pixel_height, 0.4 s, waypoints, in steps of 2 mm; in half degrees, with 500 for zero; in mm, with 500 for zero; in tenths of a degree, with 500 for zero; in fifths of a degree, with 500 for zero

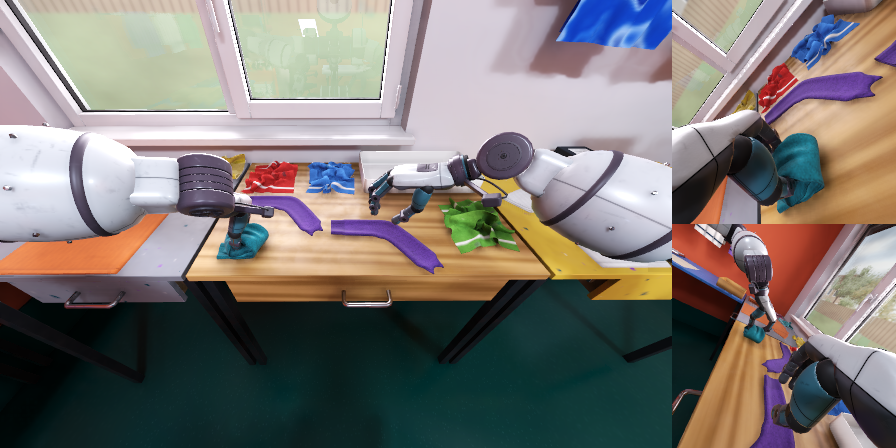R 127 354 436, -32 94 12, -88 -34 33, 36, tips 21 29 153, 30 86 154, 6 86 154. L -257 418 415, -24 97 -4, 12 -1 -99, 24, tips 22 -35 153, 30 -81 155, 6 -79 155. Base. Head 0 42. Camera 1221, 0 67 74, 100 0 0

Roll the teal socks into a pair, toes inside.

R386212433500500500499t500500500i500500500m500501500 L237236401508500445499t500500500i500499500m500500500 B500500500
